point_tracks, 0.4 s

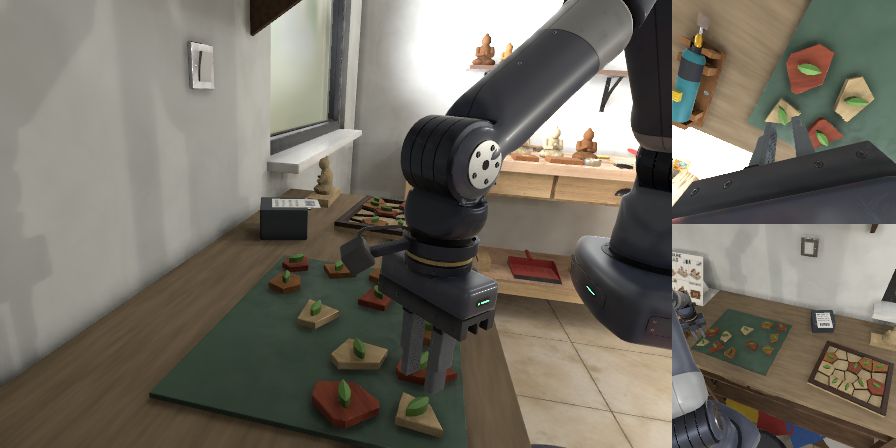R 91 153 441, -5 95 31, -56 -28 78, 24. Base. Camera 344, 5 -95 -30
0: (435.7, 263.9, 0.404)
1: (437.4, 381.4, 0.424)
2: (407.0, 358.2, 0.458)
base: (0.000, 0.000, 0.000)

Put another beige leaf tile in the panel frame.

0: (435.1, 272.0, 0.402)
1: (436.8, 389.6, 0.422)
2: (406.2, 365.7, 0.456)
